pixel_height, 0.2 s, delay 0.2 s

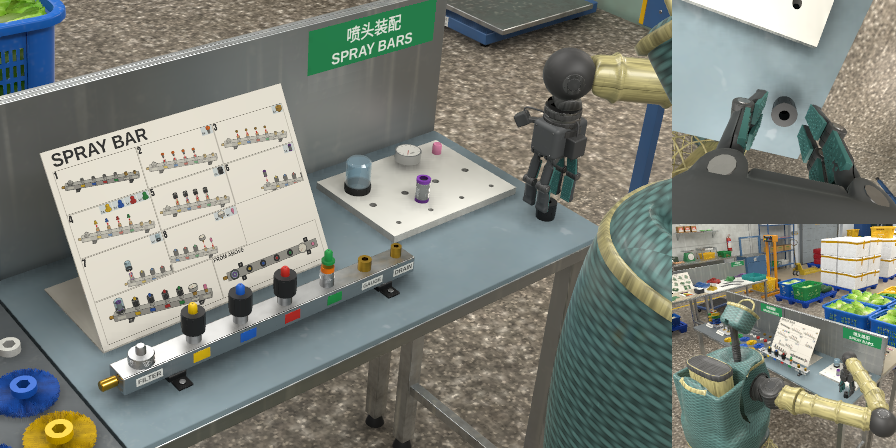R 421 1000 1701, 0 100 1, 78 0 62, 52. Base. Camera 1050, 2 54 84, 100 -4 0

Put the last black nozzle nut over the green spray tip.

R546203026500500500500 B500500500
